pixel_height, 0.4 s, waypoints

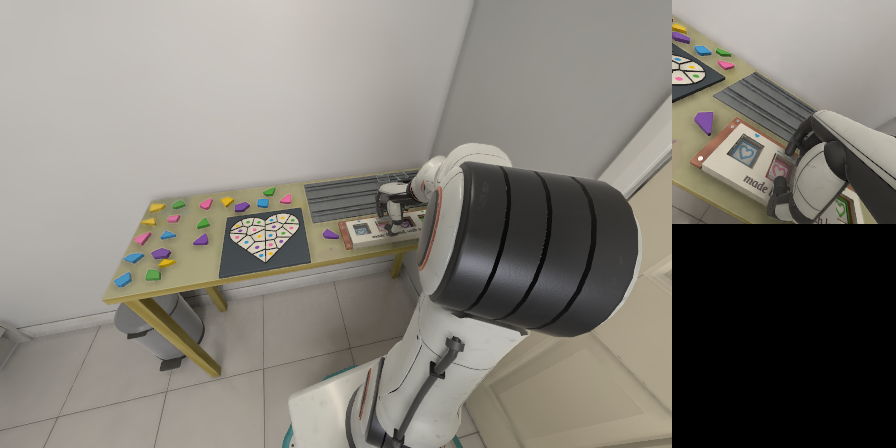R 157 567 588, -9 100 -2, -21 0 98, 24, tips 24 35 154, 24 98 156, 9 62 97, -14 58 87, -31 57 79. Base. Camera 603, 0 69 72, 100 0 0

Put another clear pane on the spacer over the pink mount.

R383224029500501500497t500502500i500498499m500500500r500500500l501500500
